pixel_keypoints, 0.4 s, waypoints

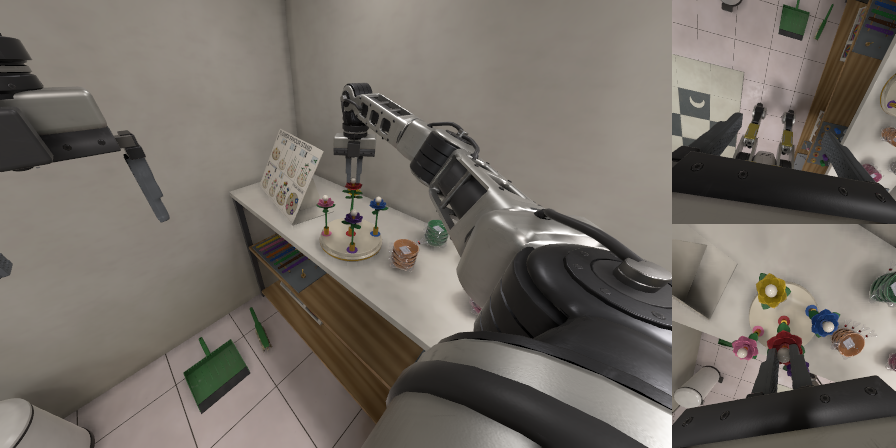R 52 -136 664, 1 81 58, 99 8 -12, 16. L -247 8 224, 0 82 57, 71 -41 58, 110. Base. Head -45 35. Camera 505, 0 -82 -57

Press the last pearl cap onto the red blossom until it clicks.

R518367500506430503526431498 B500500500 E501500
